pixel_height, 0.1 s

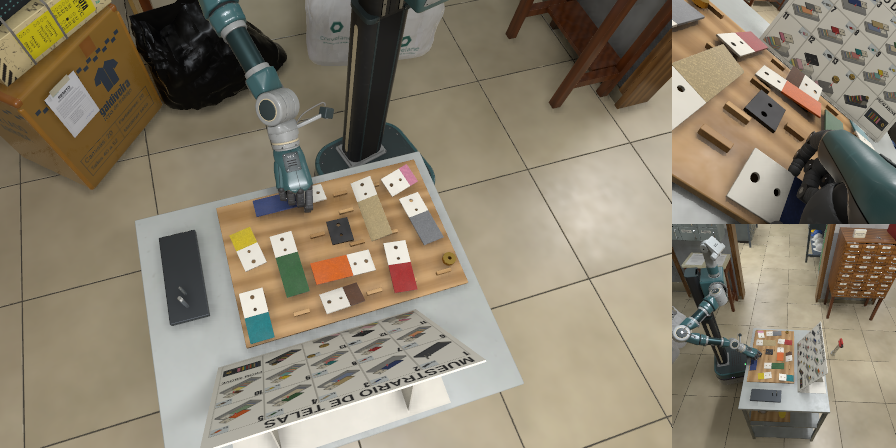R -49 936 507, 3 99 -13, 29 -14 -95, 29, tips 16 17 107, 16 77 108, 6 44 74, -10 40 66, -21 39 60. Base. Camera 946, 3 90 43, 100 -3 0

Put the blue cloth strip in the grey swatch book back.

R302198010500500500485t500506499i501494498m500500497r500500497l501500497 B500500500
